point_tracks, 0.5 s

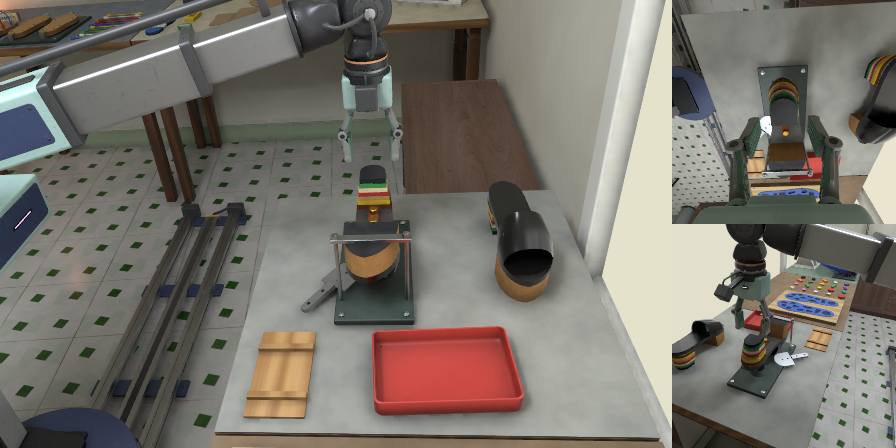R 57 -115 934, 9 82 57, 99 -2 -12, 60. Camera 1386, -8 -82 -57
0: (366.2, 79.7, 0.865)
1: (345.7, 152.3, 0.938)
2: (395.6, 150.3, 0.929)

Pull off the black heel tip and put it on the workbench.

0: (366.2, 91.2, 0.876)
1: (346.0, 162.1, 0.950)
2: (395.3, 160.2, 0.940)
